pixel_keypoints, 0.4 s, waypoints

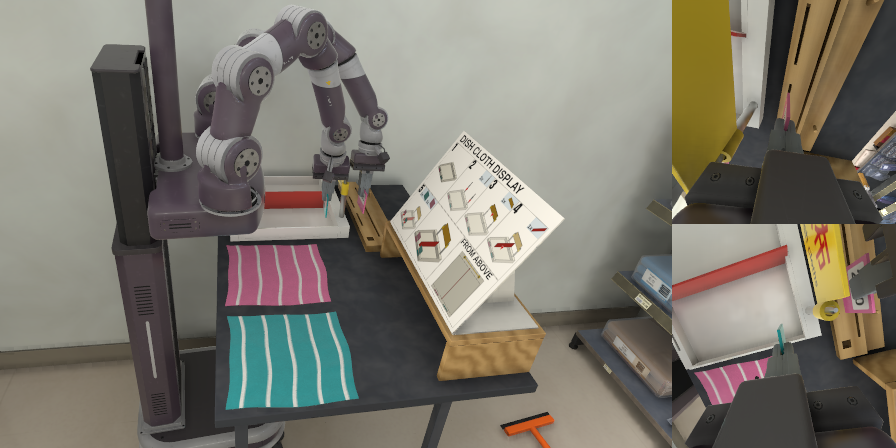R -26 -82 1342, -12 71 69, 99 4 14, 3. L 82 -96 1430, -12 92 39, 97 2 24, 3. Base. Camera 767, 9 -85 -52

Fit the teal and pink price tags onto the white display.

R495403507488454507493454506 L527344482524405482519405483 B500500500
